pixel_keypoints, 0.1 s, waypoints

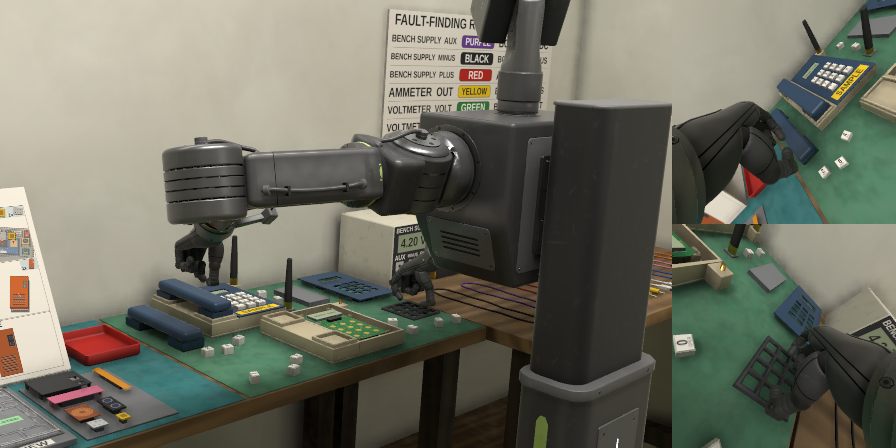R 149 159 1750, -5 98 21, -70 -19 69, 30, tips 13 10 91, 13 69 92, 6 37 63, -8 34 56, -18 33 50. L -214 100 1453, -5 98 21, 55 20 -81, 5, tips 15 -27 90, 15 -52 92, 5 -37 63, -9 -34 56, -18 -33 51. Base. Camera 526, 5 -98 -21

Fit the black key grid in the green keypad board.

R578533501582625502565616499t500500500i500501500m500500500r500501500l500500500 L371483500374592498365585501t500500500i500500500m500500499r500500500l501500499 B500500500
